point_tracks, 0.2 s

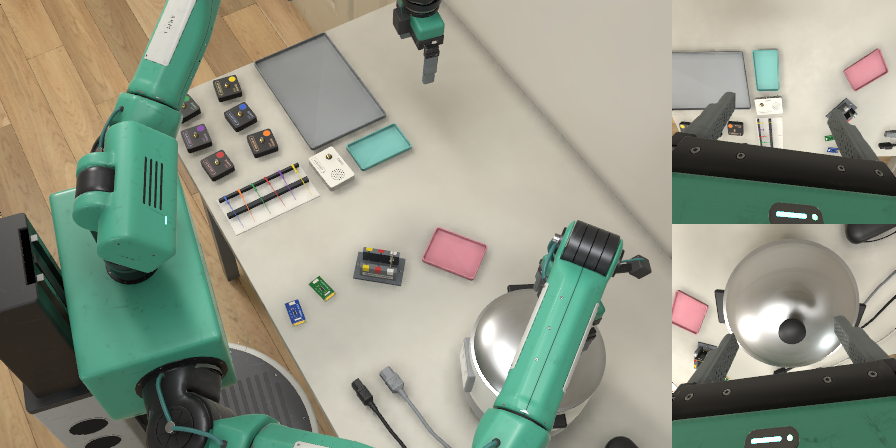R 347 146 1309, 2 52 85, 31 81 -50, 110. L 148 -310 1530, 2 52 85, 31 81 -50, 106. Camera 1473, -3 -52 -85
0: (573.5, 281.0, 1.206)
1: (539.0, 281.2, 1.341)
2: (575.5, 353.2, 1.276)
10: (419.9, 4.3, 1.428)
11: (428.4, 78.0, 1.498)
12: (403.9, 29.2, 1.562)

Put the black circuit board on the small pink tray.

0: (573.3, 280.8, 1.206)
1: (538.8, 281.0, 1.342)
2: (575.4, 353.0, 1.276)
10: (415.2, 12.3, 1.427)
11: (423.4, 82.5, 1.501)
12: (402.9, 39.1, 1.557)
